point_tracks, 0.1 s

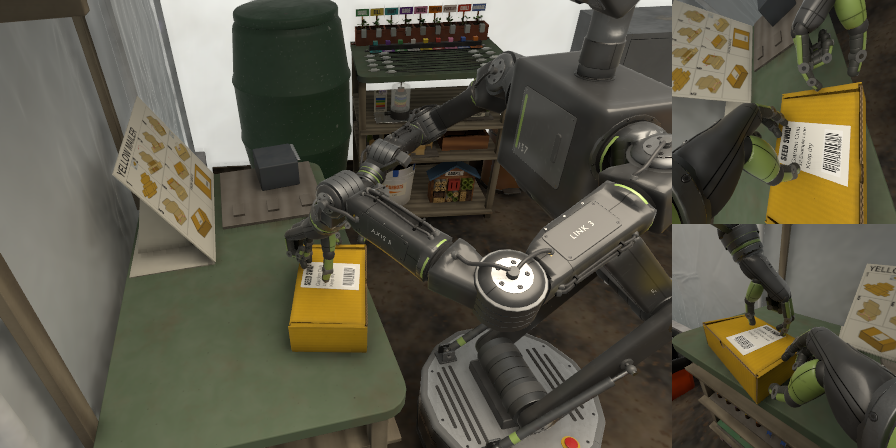R 30 32 1052, 1 100 -5, -87 -1 -49, 25, tips 15 19 124, 15 75 125, 6 44 74, -10 40 66, -22 39 59. L -39 87 950, 0 90 43, 57 35 -74, 56, tips 15 -14 124, 26 -92 125, 6 -79 125, -10 -40 67, -22 -39 59. Base. Camera 1504, -3 -81 -59
0: (348.2, 183.3, 1.058)
1: (357.5, 237.8, 1.063)
2: (340.0, 237.8, 1.041)
3: (0.015, 0.019, 0.124)
4: (0.015, 0.075, 0.125)
5: (0.006, 0.044, 0.074)
6: (-0.010, 0.040, 0.066)
7: (-0.022, 0.039, 0.059)
10: (314.1, 211.8, 0.899)
11: (326.1, 275.5, 0.922)
12: (305.3, 259.3, 0.978)
13: (0.015, -0.014, 0.124)
14: (0.026, -0.092, 0.125)
15: (0.006, -0.079, 0.125)
16: (-0.010, -0.040, 0.067)
17: (-0.022, -0.039, 0.059)
base: (0.000, 0.000, 0.000)

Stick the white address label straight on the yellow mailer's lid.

0: (347.2, 188.1, 1.063)
1: (357.3, 242.0, 1.070)
2: (340.5, 242.7, 1.050)
4: (0.013, 0.070, 0.125)
7: (-0.021, 0.039, 0.059)
10: (312.3, 222.7, 0.891)
11: (323.6, 285.6, 0.915)
12: (306.0, 272.6, 0.962)
13: (0.015, -0.015, 0.124)
14: (0.022, -0.085, 0.126)
16: (-0.010, -0.040, 0.066)
17: (-0.021, -0.039, 0.059)
